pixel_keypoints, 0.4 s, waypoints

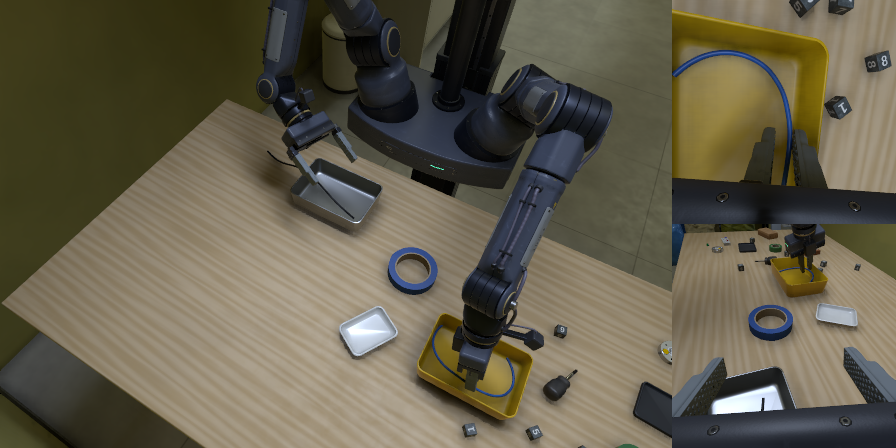R -7 -126 1059, 58 82 -4, -71 48 -51, 110. L 264 300 914, 4 83 56, -47 51 -72, 16. Base. Camera 1763, 1 -58 -81

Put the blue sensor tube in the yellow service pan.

R465350500516397500475433500 L640617453626710439637668474 B500500500
